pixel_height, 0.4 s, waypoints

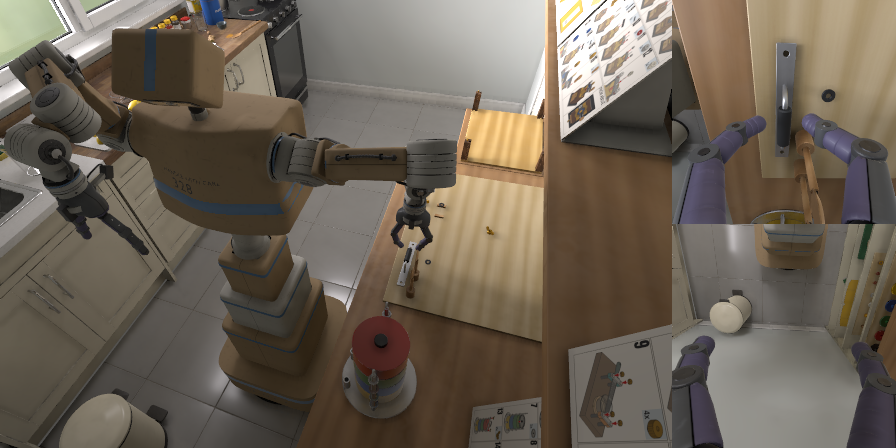R -497 565 493, 0 100 0, 94 0 -33, 126, tips 0 -74 146, 0 74 147. L 156 880 700, -1 100 -5, 96 0 -28, 34, tips 0 25 146, 0 -25 147. Base. Camera 957, -5 74 67, 100 7 0

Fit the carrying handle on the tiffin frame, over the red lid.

R113240392 L408245084506512498501t500499500i500501500 B500500500
